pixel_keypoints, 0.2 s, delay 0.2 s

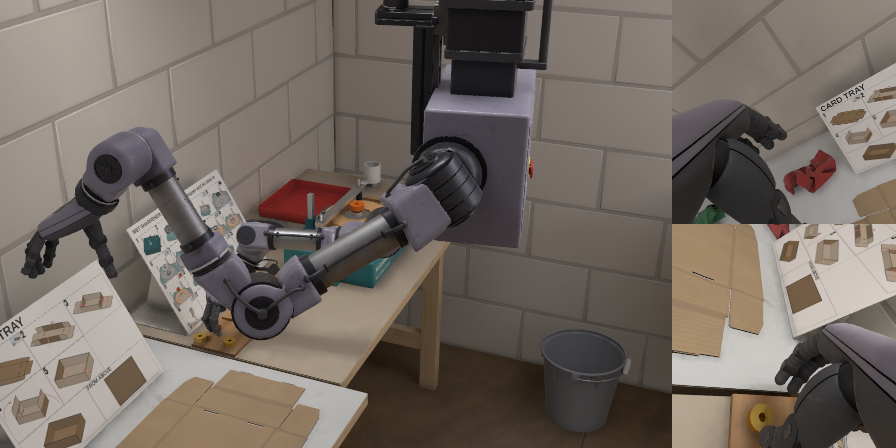R -256 242 2150, 1 91 42, -81 26 -53, 42, tips 15 19 125, 23 75 125, 5 75 125, -11 40 66, -27 37 60. L -412 69 1439, 1 90 43, 97 9 -22, 96, tips 15 12 123, 26 -105 124, 5 -106 125, -16 -106 122, -40 -102 103. Base. Camera 1202, -1 -90 -43

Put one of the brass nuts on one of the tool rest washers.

R390602507405660508381675506t500500500i500499500m500500500r500500500l500500500 L231461500t500500500 B500500500
